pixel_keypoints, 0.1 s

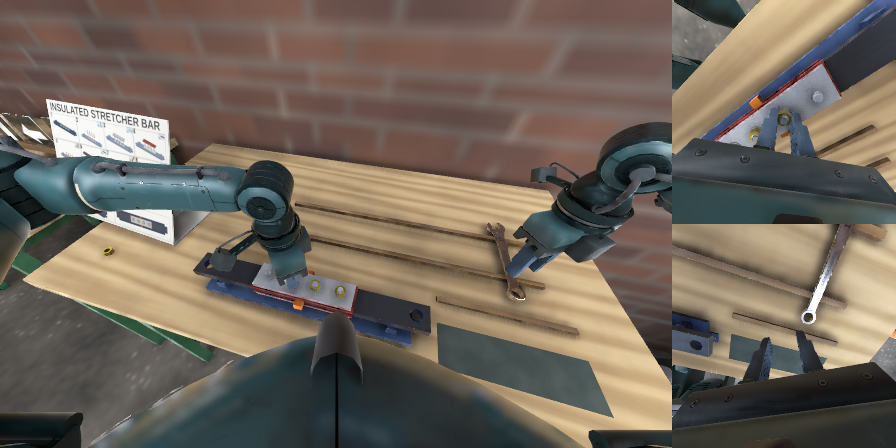R 330 74 392, 0 69 72, 97 -18 18, 34. L -88 103 435, 0 69 72, -42 -65 63, 18. Base. Head 0 46. Camera 460, 0 -70 -72

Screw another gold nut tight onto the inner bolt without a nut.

R739488500 L443516501452560514456595487 B500500500
